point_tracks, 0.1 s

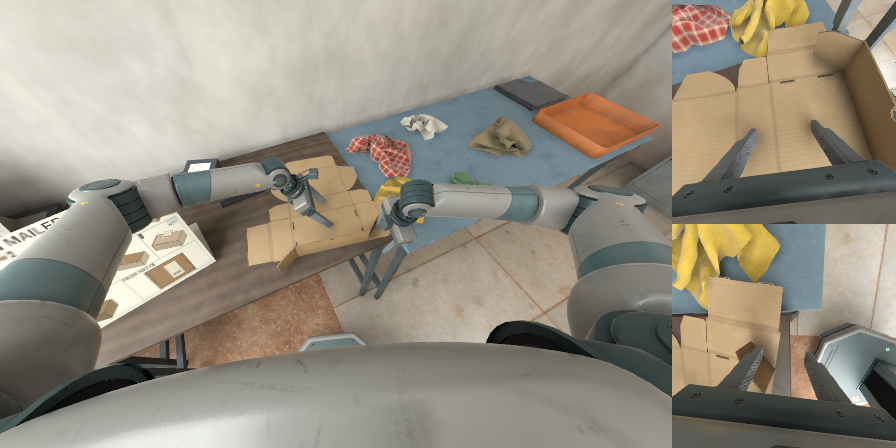R 155 47 744, -11 40 91, 25 90 -37, 75. L -38 -43 815, 49 36 79, 25 81 -53, 99. Base. Head -6 57. Camera 678, 0 -55 -84
0: (394.3, 222.5, 0.635)
1: (377.0, 224.3, 0.762)
2: (386.4, 250.7, 0.726)
10: (304.7, 196.0, 0.720)
11: (328.3, 224.4, 0.784)
12: (321.0, 198.8, 0.846)
base: (0.000, 0.000, 0.000)
head: (-0.098, 0.991)

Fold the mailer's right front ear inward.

0: (374.7, 216.0, 0.647)
1: (363.0, 222.2, 0.774)
2: (372.0, 247.1, 0.730)
10: (305.4, 198.6, 0.728)
11: (328.3, 226.9, 0.792)
12: (321.1, 201.2, 0.855)
